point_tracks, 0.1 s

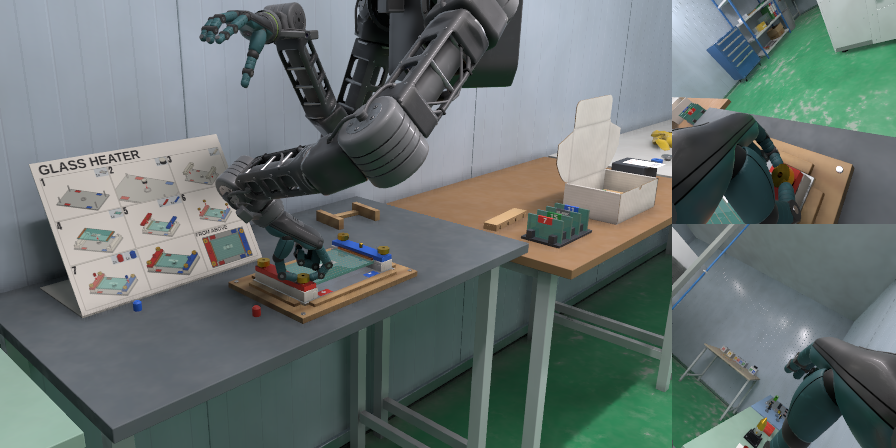R -189 -297 1214, -32 87 -38, -31 -48 -82, 96, tips 15 -12 123, 21 106 124, 4 106 125, -13 107 122. L -62 109 1255, 0 95 31, -99 4 -12, 10, tips 18 -30 107, 17 -64 108, 7 -45 63, -10 -43 56. Base. Camera 546, 0 -95 -31
0: (255.1, 10.1, 1.259)
1: (244.3, 80.1, 1.261)
2: (216.5, 36.7, 1.166)
3: (0.015, -0.012, 0.123)
4: (0.021, 0.106, 0.124)
5: (0.004, 0.106, 0.125)
6: (-0.013, 0.107, 0.122)
10: (300.8, 220.5, 1.217)
11: (294.2, 281.7, 1.253)
12: (310.0, 280.8, 1.257)
13: (0.018, -0.030, 0.107)
14: (0.017, -0.064, 0.108)
15: (0.007, -0.045, 0.063)
16: (-0.010, -0.043, 0.056)
base: (0.000, 0.000, 0.000)

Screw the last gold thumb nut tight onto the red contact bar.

0: (255.2, 10.2, 1.259)
1: (244.5, 80.2, 1.261)
2: (216.7, 36.9, 1.166)
10: (302.1, 220.6, 1.216)
11: (298.4, 280.9, 1.257)
12: (308.1, 282.4, 1.249)
13: (0.019, -0.045, 0.099)
14: (0.020, -0.048, 0.099)
15: (0.007, -0.044, 0.063)
16: (-0.010, -0.042, 0.056)
